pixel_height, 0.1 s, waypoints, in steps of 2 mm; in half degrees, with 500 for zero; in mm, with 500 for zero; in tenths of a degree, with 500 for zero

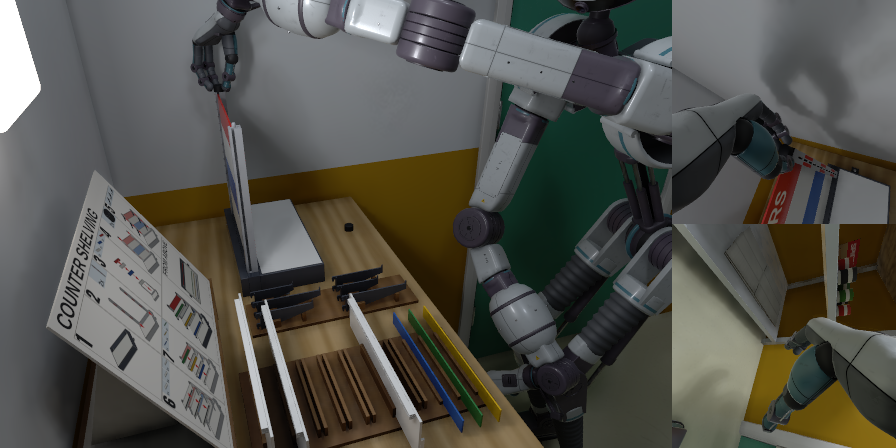R 432 1171 1106, -1 73 68, -100 -3 2, 119, tips 21 -14 152, 30 130 154, 6 130 154. L -291 284 1242, -2 100 -9, 89 -2 -46, 19, tips 22 -37 153, 33 -77 155, 9 -77 155. Base. Camera 1534, -1 48 88, 100 3 0

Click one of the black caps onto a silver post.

R489385182t500500500i500500500m500500500 L218082625501500500484t500490497i500504499m500505498 B500500500
